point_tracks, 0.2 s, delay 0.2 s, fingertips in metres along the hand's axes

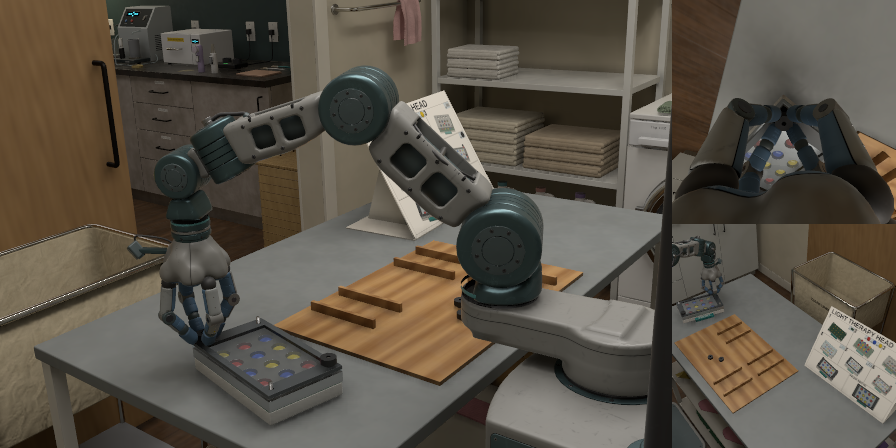R -211 169 1291, 5 95 32, 84 -22 50, 18, tips 0 -19 157, 18 0 157, 0 18 157, -18 0 157. Base. Camera 634, -5 -95 -32
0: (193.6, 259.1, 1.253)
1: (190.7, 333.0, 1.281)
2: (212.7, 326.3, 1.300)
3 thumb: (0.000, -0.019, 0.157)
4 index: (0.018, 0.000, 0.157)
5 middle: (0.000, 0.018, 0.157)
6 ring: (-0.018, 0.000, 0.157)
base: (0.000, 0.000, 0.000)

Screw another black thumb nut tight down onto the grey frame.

0: (193.6, 258.7, 1.253)
1: (188.7, 330.9, 1.288)
2: (214.5, 327.8, 1.294)
3 thumb: (0.000, -0.021, 0.157)
4 index: (0.021, 0.000, 0.157)
5 middle: (0.000, 0.021, 0.157)
6 ring: (-0.021, 0.000, 0.157)
